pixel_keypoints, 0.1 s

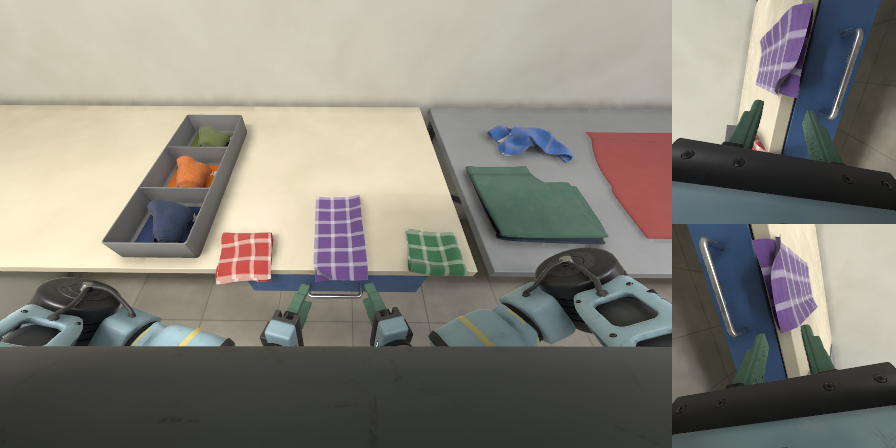R 75 161 547, -25 -57 78, 0 -81 -59, 40. L -68 164 539, 27 -57 77, 0 80 60, 48. Base. Head 0 54. Camera 1351, 0 -59 -81

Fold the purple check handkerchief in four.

R554689514531621507533597503 L445694515469625511467597497 B500500500
